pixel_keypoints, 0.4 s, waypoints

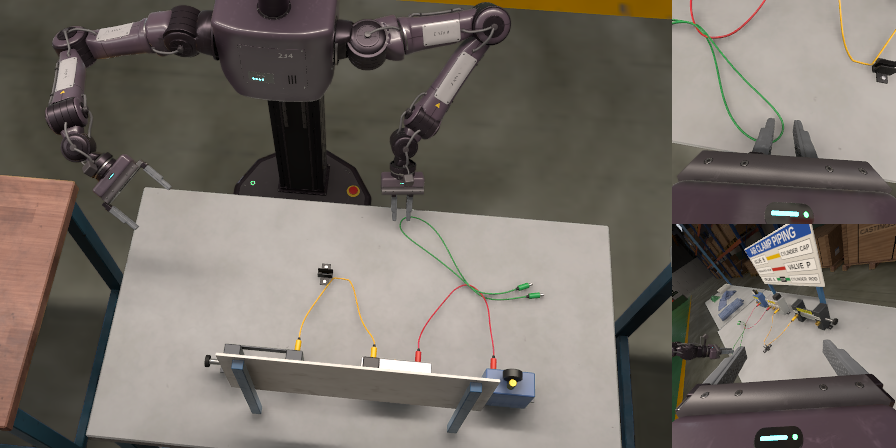R -435 -44 1844, 76 64 11, -65 76 4, 110. L 176 -22 2131, 1 89 46, -100 1 0, 26. Base. Camera 1954, -1 -44 -90

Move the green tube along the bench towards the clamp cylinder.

R274421500332439500297502500 L565439514555498514572498514 B500500500
